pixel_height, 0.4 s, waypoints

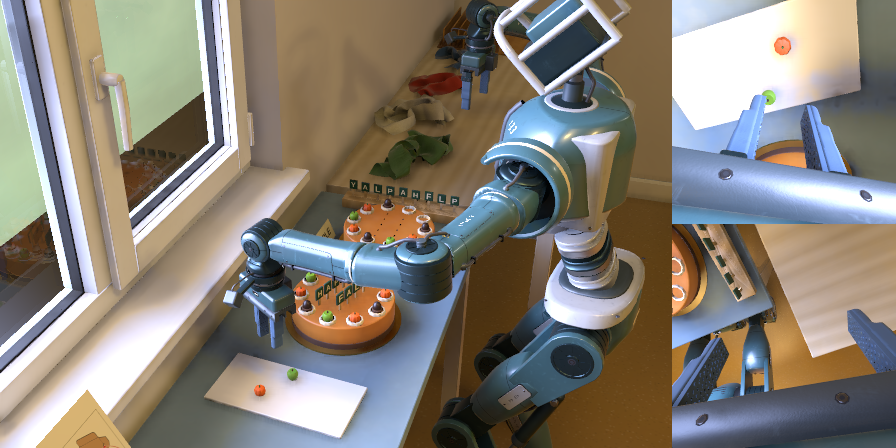R 339 766 1898, 0 100 0, 50 0 87, 110. L -131 945 1185, 0 100 1, -63 -1 78, 34. Base. Camera 1070, -1 51 86, 100 1 0

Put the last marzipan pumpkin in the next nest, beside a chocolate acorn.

R474096304 L259369065500498501500 B499500500
